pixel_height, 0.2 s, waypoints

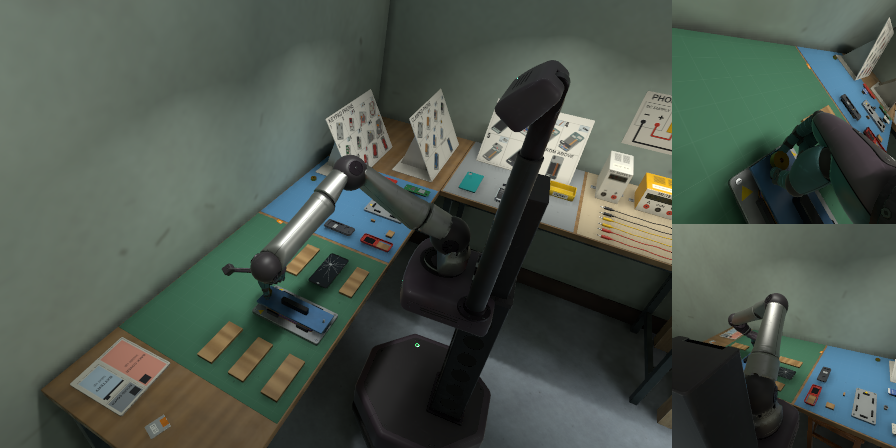R -156 964 890, 0 100 0, -3 0 100, 11, tips 15 28 124, 15 63 125, 7 45 63, -10 43 56, -22 41 51. Base. Camera 1012, 3 62 79, 100 -5 0

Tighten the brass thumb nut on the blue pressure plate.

R267290050501526499489t502517495i502484495m500500501r500500500l501499501 B500500500
